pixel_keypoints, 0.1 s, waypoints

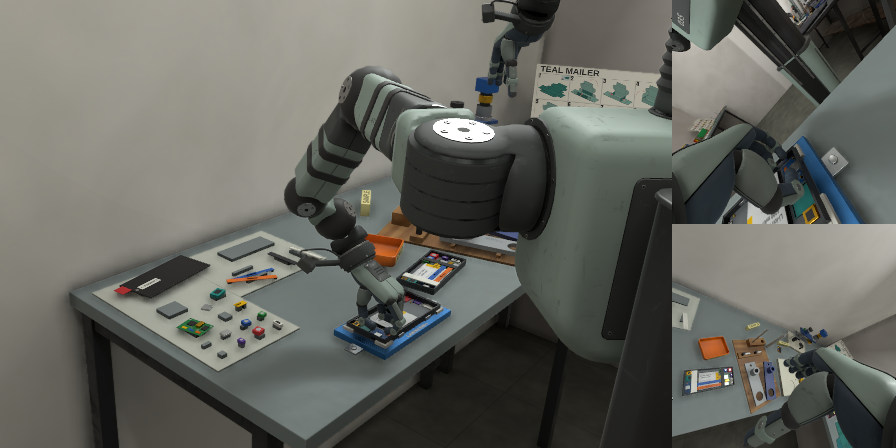R 278 -231 1161, -5 92 38, -9 -38 92, 81, tips 13 -10 103, 18 89 104, 3 90 105, -11 90 102. L 73 178 1139, 2 95 30, -81 -16 57, 8, tips 15 -25 90, 15 -54 92, 5 -36 58, -8 -35 51. Base. Camera 618, 5 -92 -38

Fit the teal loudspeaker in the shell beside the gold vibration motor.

R675180500674301500656283500 L543556499537656498549661501t500499500i500501500m500500505r500501503 B500500500
